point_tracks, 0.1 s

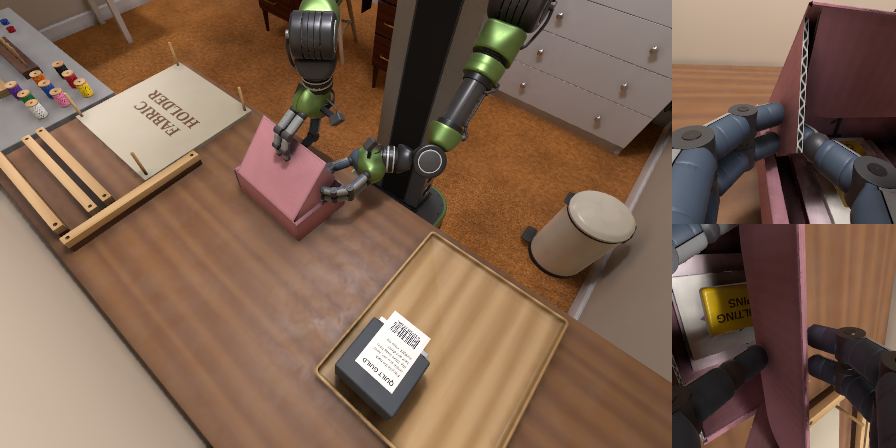R -95 -155 744, -43 79 44, -54 16 -82, 25, tips 0 -19 143, 12 23 146, -12 22 146. L -23 -75 746, -83 51 -21, -55 -72 43, 0, tips 0 7 145, 12 -8 146, -12 -8 146. Base. Camera 690, 1 -54 -84
0: (313.2, 98.0, 0.691)
1: (297.3, 151.1, 0.762)
2: (283.7, 150.9, 0.725)
3: (0.000, -0.019, 0.143)
4: (0.012, 0.023, 0.146)
5: (-0.012, 0.022, 0.146)
10: (369.4, 161.8, 0.772)
11: (321.6, 185.0, 0.750)
12: (326.6, 191.2, 0.742)
13: (0.000, 0.007, 0.145)
14: (0.012, -0.008, 0.146)
15: (-0.012, -0.008, 0.146)
base: (0.000, 0.000, 0.000)

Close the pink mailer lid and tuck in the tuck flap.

0: (312.9, 99.1, 0.694)
1: (294.0, 151.9, 0.756)
2: (286.1, 151.7, 0.735)
3: (0.000, -0.013, 0.142)
4: (0.012, 0.015, 0.145)
5: (-0.012, 0.014, 0.145)
10: (369.4, 161.6, 0.771)
11: (321.6, 184.8, 0.750)
12: (326.5, 191.1, 0.741)
13: (0.000, -0.005, 0.139)
14: (0.012, 0.001, 0.142)
15: (-0.012, 0.002, 0.143)
